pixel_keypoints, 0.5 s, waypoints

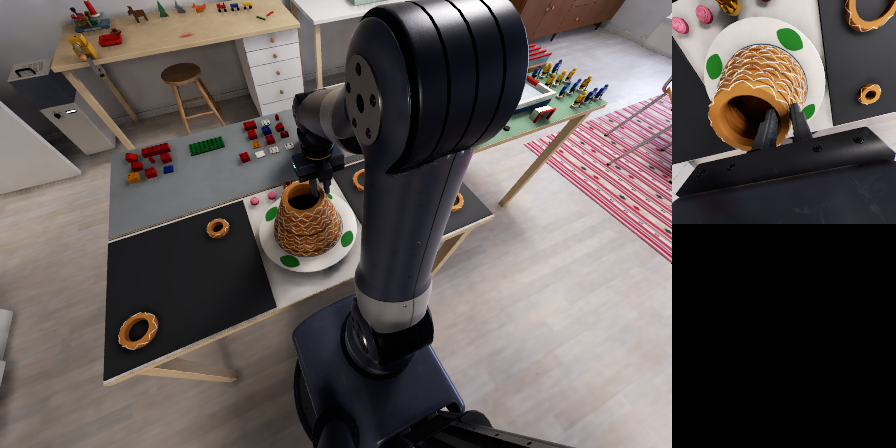R -40 -88 671, 0 55 84, 91 -34 22, 22. Base. Camera 694, 0 -54 -84

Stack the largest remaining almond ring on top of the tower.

R481386479474446481493437484 B500500500
